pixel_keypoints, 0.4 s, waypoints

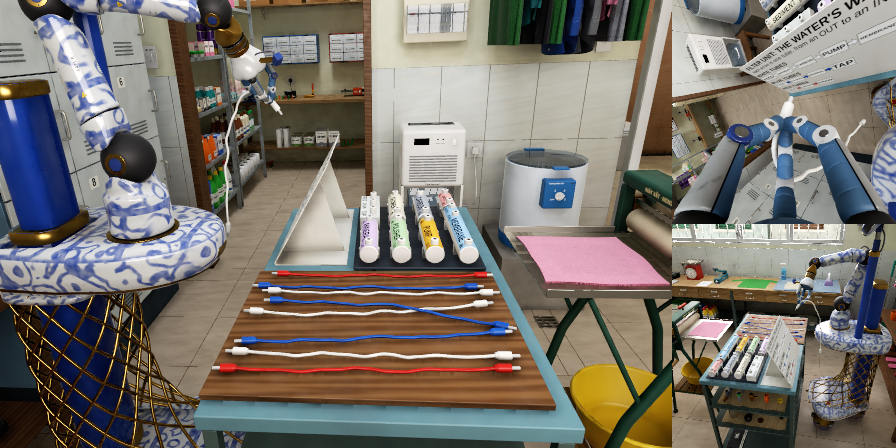R -173 -325 1169, 34 51 79, -71 69 -13, 0, tips 0 -8 148, 5 3 147, -8 6 148. Base. Camera 1345, -4 -93 -37

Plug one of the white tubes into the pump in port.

R409254501435306501429313501t500508496i492495495m511492494 B500503500
